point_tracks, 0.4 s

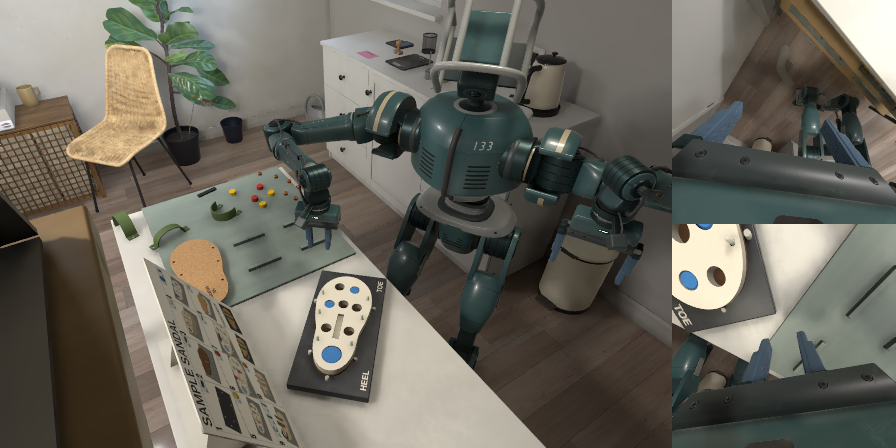R -45 52 1166, 2 78 63, -98 -10 16, 36. L 501 84 868, 2 78 63, -83 -34 44, 110. Base. Camera 876, -2 -77 -63
0: (316.4, 206.7, 1.091)
1: (328.6, 243.6, 1.162)
2: (308.2, 241.3, 1.171)
10: (607.9, 217.9, 0.792)
11: (551.1, 252.9, 0.896)
12: (621.7, 277.5, 0.839)
base: (0.000, 0.000, 0.000)

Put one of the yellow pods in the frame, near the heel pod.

0: (294.8, 188.1, 1.157)
1: (307.7, 224.1, 1.228)
2: (288.5, 222.1, 1.236)
10: (607.8, 217.8, 0.792)
11: (551.1, 252.9, 0.896)
12: (621.7, 277.4, 0.839)
